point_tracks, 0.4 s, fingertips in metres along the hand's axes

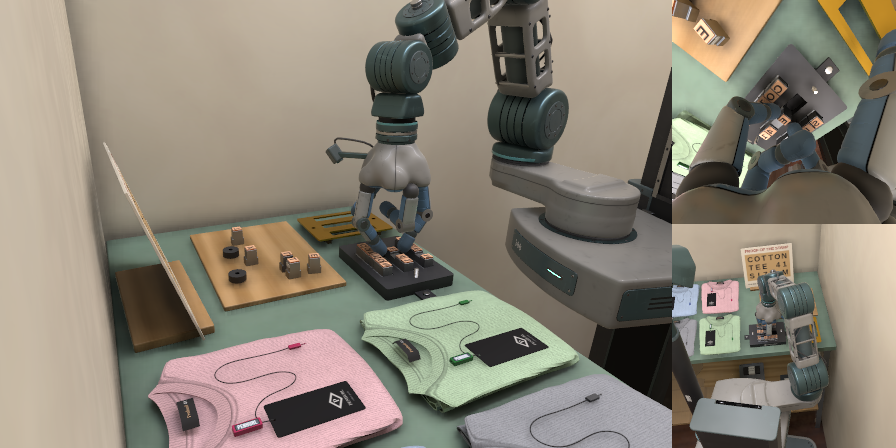R 87 30 759, 0 95 33, 92 -13 38, 20, tips 0 -20 157, 126 0 136, 0 20 157, 23 0 98. Base. Camera 353, 2 -93 -37
0: (394.2, 166.5, 0.720)
1: (379.9, 244.4, 0.752)
2: (402.5, 240.6, 0.767)
3 thumb: (0.000, -0.020, 0.157)
4 index: (0.126, 0.000, 0.136)
5 middle: (0.000, 0.020, 0.157)
6 ring: (0.023, 0.000, 0.098)
base: (0.000, 0.000, 0.000)

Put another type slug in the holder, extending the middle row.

0: (394.4, 161.9, 0.718)
1: (378.8, 240.5, 0.748)
2: (404.0, 236.3, 0.765)
3 thumb: (0.000, -0.020, 0.158)
5 middle: (0.000, 0.023, 0.158)
